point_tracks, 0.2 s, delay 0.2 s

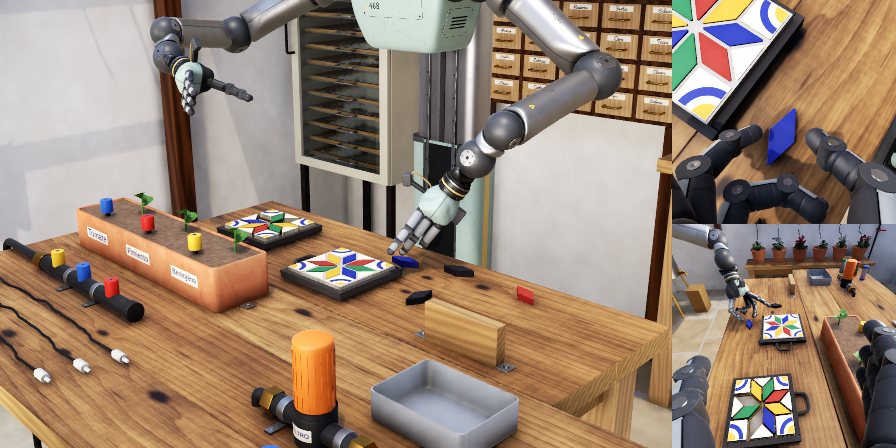R -266 -284 1890, 61 52 -60, -76 16 -63, 126, tips 0 -75 145, 23 74 147, 0 74 147, -23 74 147. L 150 41 1737, -54 73 43, 28 -32 90, 37, tips 0 28 145, 23 -103 128, 0 -27 147, -23 22 98. Base. Camera 646, -2 -95 -32
0: (191.3, 75.7, 1.962)
1: (244.6, 95.6, 1.936)
2: (190.1, 99.9, 1.844)
3: (0.000, -0.075, 0.145)
4: (0.023, 0.074, 0.147)
5: (0.000, 0.074, 0.147)
6: (-0.023, 0.074, 0.147)
10: (441.2, 200.3, 1.686)
11: (409.9, 238.2, 1.763)
12: (404.3, 247.6, 1.711)
13: (0.000, 0.028, 0.145)
14: (0.023, -0.103, 0.128)
15: (0.000, -0.027, 0.147)
16: (-0.023, 0.022, 0.098)
base: (0.000, 0.000, 0.000)

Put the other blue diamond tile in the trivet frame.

0: (191.2, 75.7, 1.962)
1: (244.6, 95.7, 1.936)
2: (190.0, 99.8, 1.844)
10: (441.4, 204.1, 1.689)
11: (410.1, 241.8, 1.765)
12: (404.5, 251.2, 1.714)
14: (0.023, -0.103, 0.129)
15: (0.000, -0.026, 0.147)
